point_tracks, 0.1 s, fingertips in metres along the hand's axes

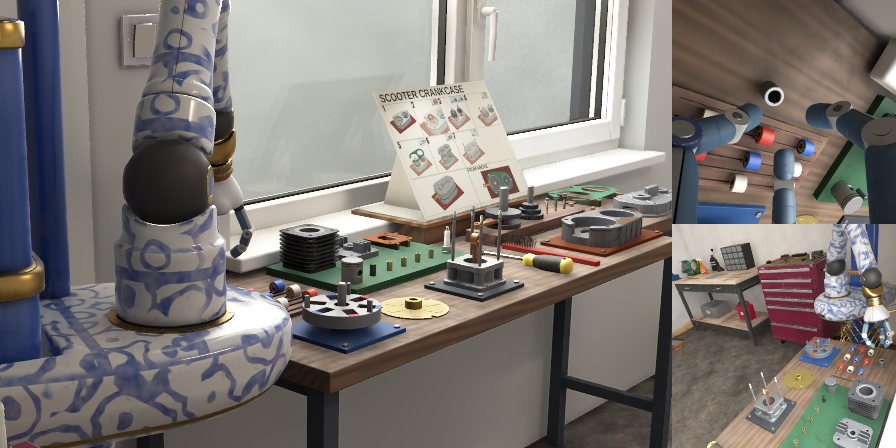R -203 41 1943, -1 84 55, 67 -40 62, 39, tips 0 -28 147, 24 14 146, -24 14 147. Base. Camera 567, 1 -98 -22
0: (214.7, 187.4, 1.877)
1: (205.4, 253.7, 1.924)
2: (230.6, 239.5, 1.961)
3 thumb: (0.000, -0.028, 0.147)
4 index: (0.024, 0.014, 0.146)
5 middle: (-0.024, 0.014, 0.147)
base: (0.000, 0.000, 0.000)

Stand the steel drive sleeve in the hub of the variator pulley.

0: (216.0, 192.9, 1.900)
1: (205.4, 261.3, 1.934)
2: (230.8, 249.6, 1.974)
5 middle: (-0.024, 0.014, 0.146)
